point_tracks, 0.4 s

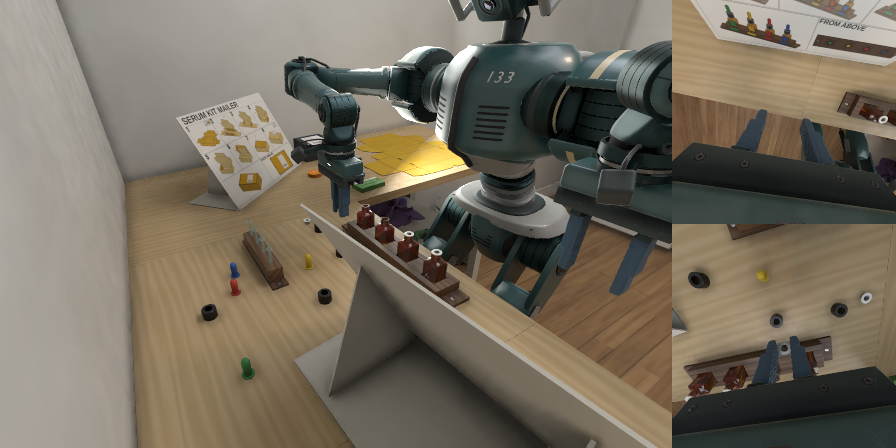R 11 -34 753, 3 87 49, -49 -42 77, 18. L 305 54 405, 4 87 49, -49 -41 77, 47. Base. Camera 454, -4 -87 -49
0: (338.4, 154.9, 0.694)
1: (344.2, 211.0, 0.739)
2: (335.6, 204.4, 0.768)
10: (631.6, 173.2, 0.347)
11: (563.8, 255.1, 0.431)
12: (625.0, 284.3, 0.379)
base: (0.000, 0.000, 0.000)

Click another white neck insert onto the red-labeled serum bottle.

0: (381.0, 151.6, 0.690)
1: (383.7, 207.5, 0.737)
2: (375.6, 202.4, 0.760)
10: (631.6, 173.6, 0.347)
11: (563.8, 255.4, 0.431)
12: (625.0, 284.6, 0.379)
